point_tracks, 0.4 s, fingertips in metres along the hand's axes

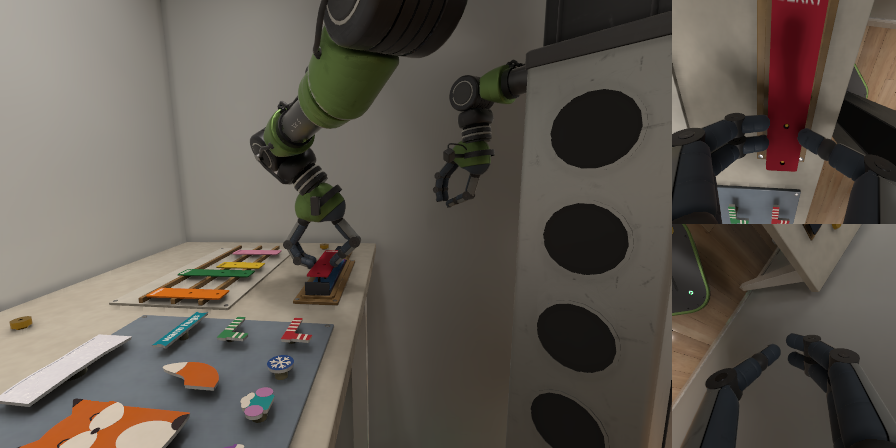R 268 -62 817, -28 77 57, -51 -63 59, 6, tips 0 -13 146, 12 11 147, -12 11 147. L -24 79 626, 4 99 17, 99 -1 -17, 27, tips 0 22 129, 12 -22 131, -12 -22 131. Base. Camera 218, -3 -99 -17
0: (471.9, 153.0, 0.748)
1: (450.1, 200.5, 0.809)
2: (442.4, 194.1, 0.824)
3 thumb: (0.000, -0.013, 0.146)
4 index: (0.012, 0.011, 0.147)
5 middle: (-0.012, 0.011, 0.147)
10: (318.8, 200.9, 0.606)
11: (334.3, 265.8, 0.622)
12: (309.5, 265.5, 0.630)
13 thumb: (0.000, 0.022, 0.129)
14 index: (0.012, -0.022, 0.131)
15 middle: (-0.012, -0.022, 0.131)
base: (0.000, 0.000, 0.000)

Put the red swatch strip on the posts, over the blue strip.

0: (471.9, 153.0, 0.748)
1: (450.0, 200.4, 0.809)
2: (442.4, 194.1, 0.824)
4 index: (0.012, 0.010, 0.146)
5 middle: (-0.012, 0.010, 0.146)
10: (319.0, 207.4, 0.608)
11: (330.5, 271.9, 0.625)
12: (313.5, 271.7, 0.630)
13 thumb: (0.000, 0.015, 0.126)
14 index: (0.012, -0.017, 0.129)
15 middle: (-0.012, -0.017, 0.129)
